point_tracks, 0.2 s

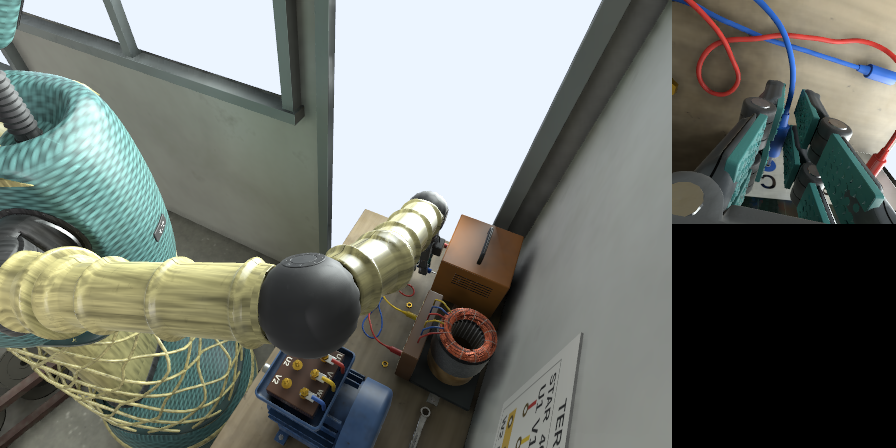R 216 104 1056, 9 57 82, 46 -75 47, 12. Camera 1709, 2 -64 -76
0: (422.1, 238.0, 0.958)
1: (416.1, 267.8, 1.048)
2: (420.5, 258.0, 1.063)

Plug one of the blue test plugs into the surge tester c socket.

0: (423.5, 238.8, 0.957)
1: (418.3, 266.8, 1.050)
2: (421.0, 260.6, 1.059)
